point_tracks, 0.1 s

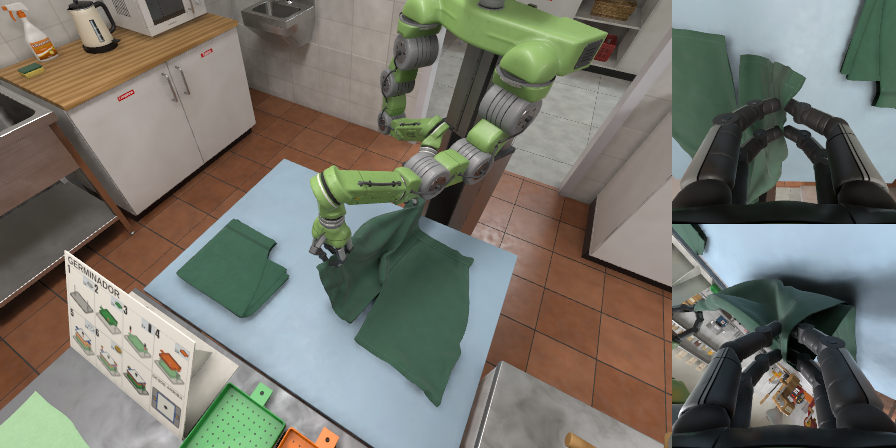R 254 -76 1114, -30 95 -6, 71 27 65, 0, tips 19 -8 148, 18 6 148, -18 6 148, -18 -9 148. L -11 85 899, -1 64 77, -86 -39 32, 0, tips 19 5 146, 18 -11 145, -18 -8 145, -18 6 146. Base. Camera 1764, 1 -64 -77
0: (422.4, 165.9, 1.121)
1: (410.3, 199.1, 1.108)
2: (413.7, 201.0, 1.121)
3: (0.019, -0.008, 0.148)
4: (0.018, 0.006, 0.148)
5: (-0.018, 0.006, 0.148)
6: (-0.018, -0.009, 0.148)
10: (330.7, 226.8, 0.807)
11: (327.6, 253.4, 0.903)
12: (334.1, 256.7, 0.896)
13: (0.019, 0.005, 0.146)
14: (0.018, -0.011, 0.145)
15: (-0.018, -0.008, 0.145)
16: (-0.018, 0.006, 0.146)
base: (0.000, 0.000, 0.000)

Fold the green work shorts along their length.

0: (422.6, 165.9, 1.122)
1: (410.4, 199.1, 1.108)
2: (413.8, 201.0, 1.121)
3: (0.019, 0.024, 0.128)
4: (0.018, -0.036, 0.117)
5: (-0.018, -0.036, 0.117)
6: (-0.018, 0.032, 0.119)
10: (330.8, 226.6, 0.807)
11: (327.8, 253.3, 0.902)
12: (334.2, 256.5, 0.896)
13: (0.019, -0.020, 0.130)
14: (0.018, 0.025, 0.123)
15: (-0.018, 0.026, 0.123)
16: (-0.018, -0.031, 0.120)
